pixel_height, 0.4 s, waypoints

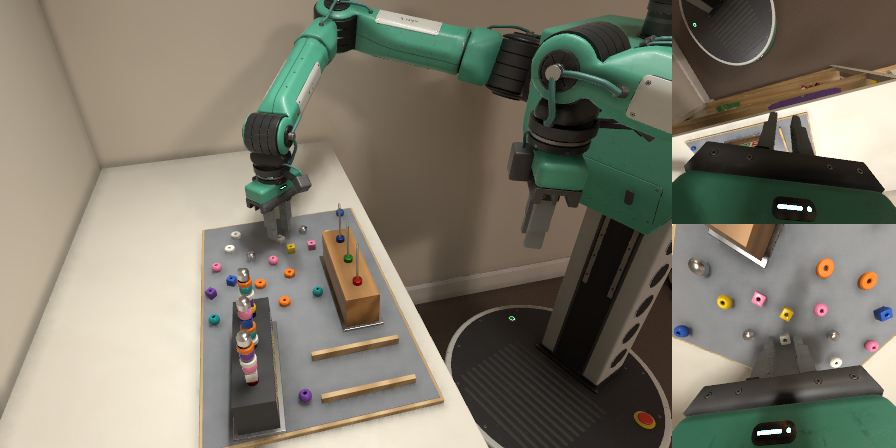R -132 542 765, -1 100 0, -61 0 -79, 29. L 238 346 470, -1 100 0, -22 0 -98, 20. Camera 587, -2 57 82, 100 3 0

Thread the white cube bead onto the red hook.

R279237023499500500500 L531231240
